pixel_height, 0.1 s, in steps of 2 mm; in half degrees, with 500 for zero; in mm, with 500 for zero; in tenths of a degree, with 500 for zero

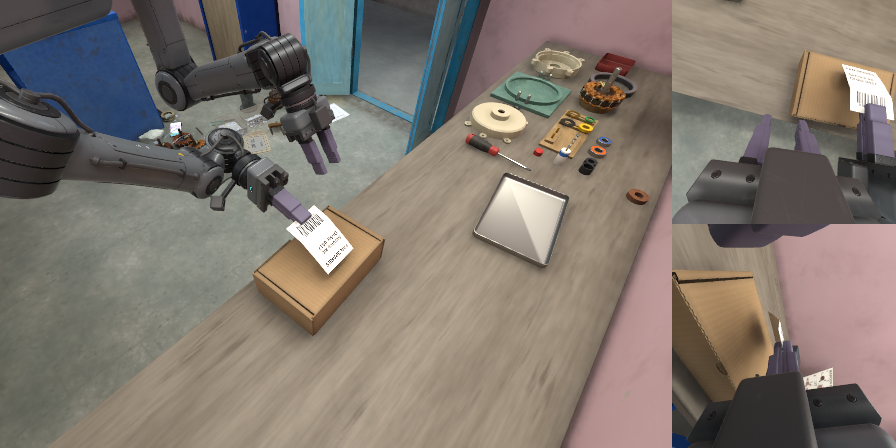R -55 477 413, 75 26 -61, 20 -97 -16, 0. L -11 459 549, 38 88 -28, -60 0 -80, 36. Base. Camera 1409, 1 77 64, 100 -2 0

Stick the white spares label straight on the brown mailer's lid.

R301217466500500500500 L326162475500500500500 B500500500
